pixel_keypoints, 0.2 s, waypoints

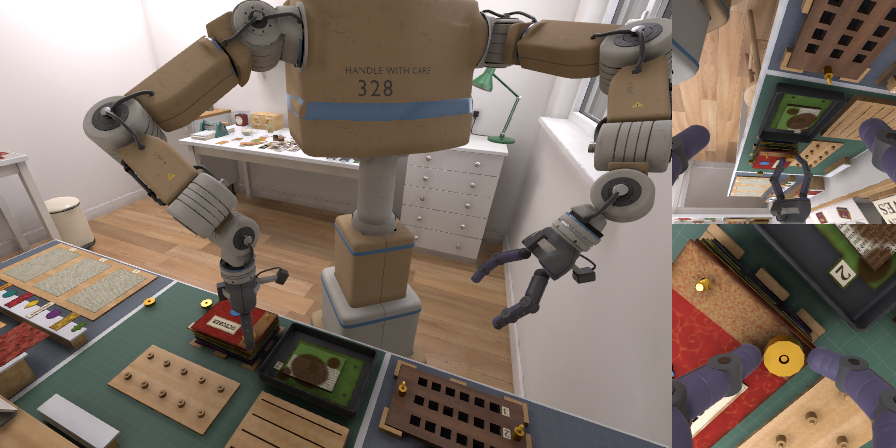R -174 220 631, -1 88 47, 32 45 -83, 29, tips 0 -23 146, 0 23 147. L 263 124 543, -58 69 43, -9 47 -88, 95, tips 0 56 146, 0 -55 147. Base. Camera 560, 1 -88 -48

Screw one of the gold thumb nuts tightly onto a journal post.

R405592499405652494421674507t500500500i500500500 L711538500663641504642577496t500500500i500500500 B500500500
